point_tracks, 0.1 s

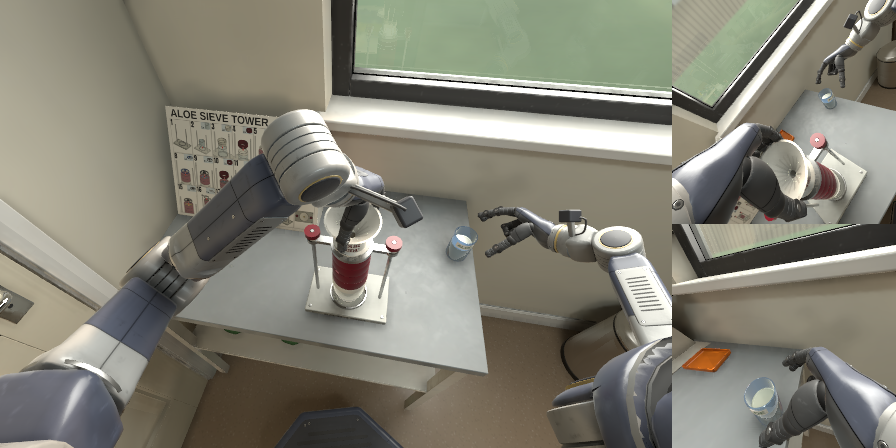R 367 23 722, -70 34 63, 17 -77 61, 96, tips 15 -9 124, 23 102 125, 6 102 125, -10 41 66, -21 39 60. L 37 1 499, -3 63 78, -53 65 -54, 85, tips 15 3 124, 21 -97 124, 4 -97 125, -13 -97 122, -28 -93 108. Base. Head -5 52. Camera 682, 0 -62 -79
0: (542.9, 214.7, 0.646)
1: (490.0, 252.5, 0.686)
2: (483.5, 214.4, 0.757)
3: (0.015, -0.009, 0.124)
4: (0.023, 0.102, 0.125)
5: (0.006, 0.102, 0.125)
6: (-0.010, 0.041, 0.066)
7: (-0.021, 0.039, 0.060)
10: (365.4, 168.8, 0.405)
11: (340.9, 245.4, 0.470)
12: (371.8, 204.5, 0.527)
13: (0.015, 0.003, 0.124)
14: (0.021, -0.097, 0.124)
15: (0.004, -0.097, 0.125)
16: (-0.013, -0.097, 0.122)
17: (-0.028, -0.093, 0.108)
base: (0.000, 0.000, 0.000)
head: (-0.089, 0.900)

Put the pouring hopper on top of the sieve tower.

0: (542.9, 214.7, 0.646)
1: (490.0, 252.4, 0.686)
2: (483.4, 214.4, 0.757)
5: (0.006, 0.103, 0.125)
7: (-0.022, 0.039, 0.060)
10: (364.8, 173.5, 0.412)
11: (343.1, 245.1, 0.481)
12: (369.3, 210.2, 0.530)
13: (0.015, -0.012, 0.125)
14: (0.021, -0.088, 0.126)
15: (0.004, -0.095, 0.125)
16: (-0.012, -0.094, 0.122)
